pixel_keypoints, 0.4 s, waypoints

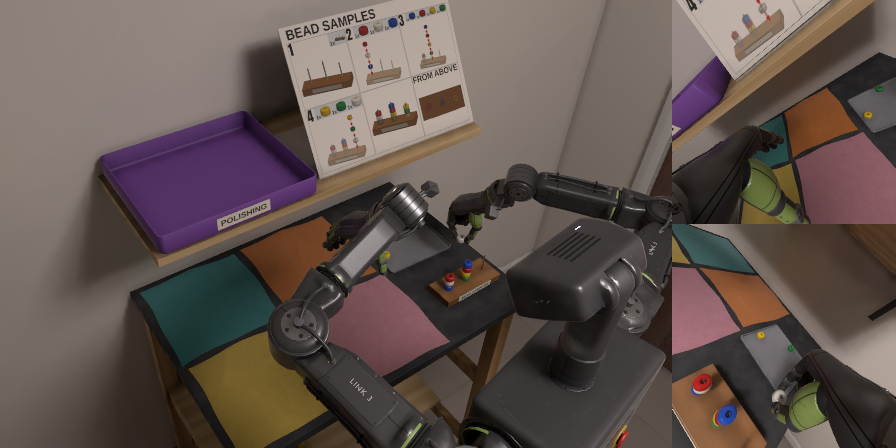R 301 28 1548, -2 77 64, -82 -38 42, 8, tips 15 30 124, 15 61 126, 6 45 63, -10 42 56, -22 42 51. L 50 63 1292, -2 76 65, 71 46 -53, 96, tips 15 12 123, 21 -106 124, 4 -106 125, -13 -107 122, -28 -104 102. Base. Camera 1119, 2 -76 -65

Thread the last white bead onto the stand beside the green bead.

R649469488644531489638526488t501513496i502488496m500500500r500500500l500500500 L527476500545566500503524500
